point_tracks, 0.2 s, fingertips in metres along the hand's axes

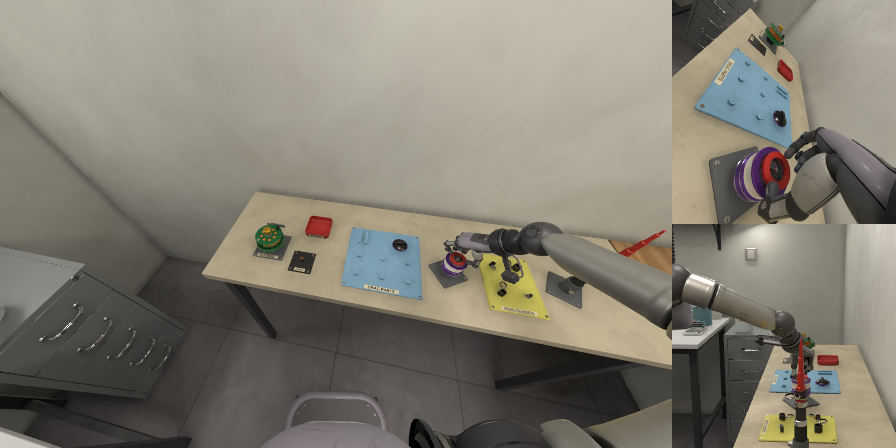R 344 97 631, 3 63 78, -72 -52 45, 22, tips 14 15 91, 13 62 92, 6 37 53, -8 35 48. Base. Camera 621, 0 -66 -75
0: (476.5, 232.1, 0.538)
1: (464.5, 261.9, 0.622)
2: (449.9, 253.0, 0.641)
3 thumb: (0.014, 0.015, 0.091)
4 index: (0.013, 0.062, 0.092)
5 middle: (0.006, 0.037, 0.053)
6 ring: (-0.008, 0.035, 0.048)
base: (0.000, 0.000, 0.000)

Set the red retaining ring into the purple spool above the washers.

0: (475.9, 233.4, 0.539)
1: (461.7, 260.7, 0.628)
2: (452.3, 254.9, 0.640)
3 thumb: (0.014, 0.024, 0.089)
4 index: (0.015, 0.052, 0.089)
